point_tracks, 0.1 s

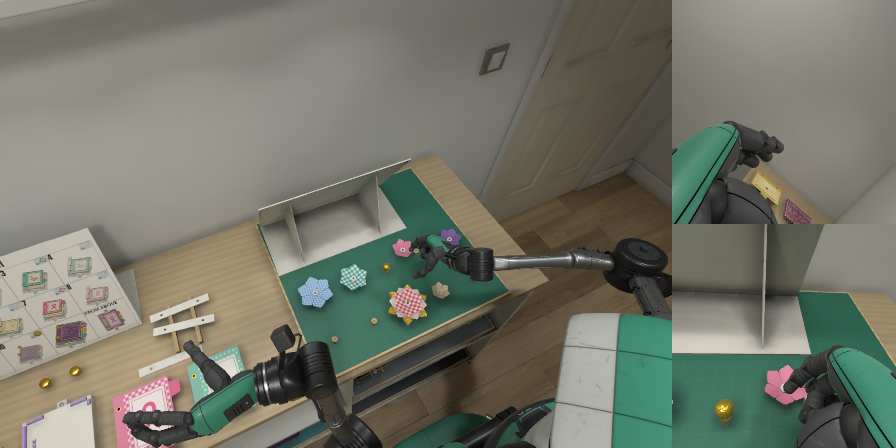R 215 102 1057, -48 52 71, -3 -81 58, 46, tips 15 5 124, 15 88 125, 6 43 74, -10 40 66, -22 39 60. L -249 228 560, -91 -22 35, 41 -64 65, 96, tips 15 12 123, 21 -106 124, 4 -106 125, -13 -107 122, -28 -104 102. Base. Camera 1829, -2 -59 -81
0: (443.7, 238.8, 0.973)
1: (415.6, 271.1, 1.038)
2: (412.1, 250.1, 1.076)
3: (0.015, 0.005, 0.124)
4: (0.015, 0.088, 0.125)
5: (0.006, 0.043, 0.074)
6: (-0.010, 0.040, 0.066)
7: (-0.022, 0.039, 0.060)
10: (230.7, 413.2, 0.518)
11: (189.3, 346.9, 0.598)
12: (133.2, 419.8, 0.523)
13: (0.015, 0.012, 0.123)
14: (0.021, -0.106, 0.124)
15: (0.004, -0.106, 0.125)
16: (-0.013, -0.107, 0.122)
17: (-0.028, -0.104, 0.102)
base: (0.000, 0.000, 0.000)

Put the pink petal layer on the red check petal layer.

0: (444.1, 229.2, 0.991)
1: (414.8, 258.2, 1.064)
2: (415.3, 238.3, 1.101)
5: (0.006, 0.044, 0.074)
6: (-0.010, 0.040, 0.067)
7: (-0.021, 0.039, 0.060)
10: (230.7, 413.2, 0.518)
11: (189.3, 346.9, 0.598)
12: (133.2, 419.8, 0.522)
